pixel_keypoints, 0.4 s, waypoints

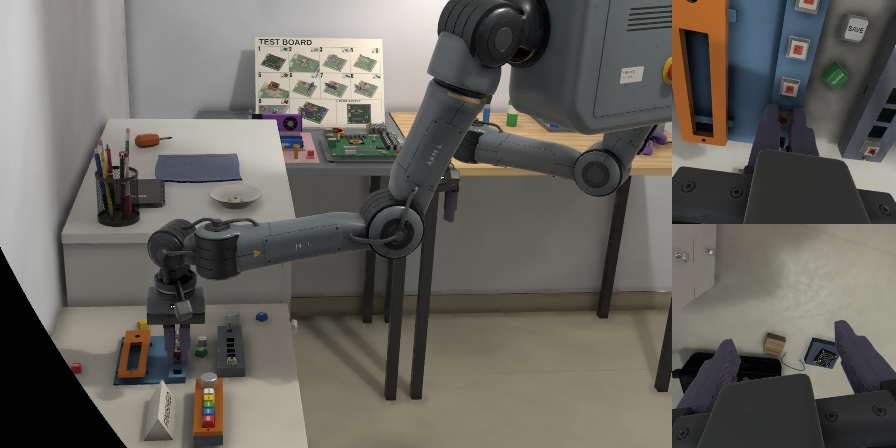R 214 -10 2090, -4 93 37, 85 -17 50, 94. L -271 226 1588, -4 93 37, 99 -1 12, 13. Base. Camera 1641, 4 -93 -37

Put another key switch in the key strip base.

L360570495367664494356665495 B500500500
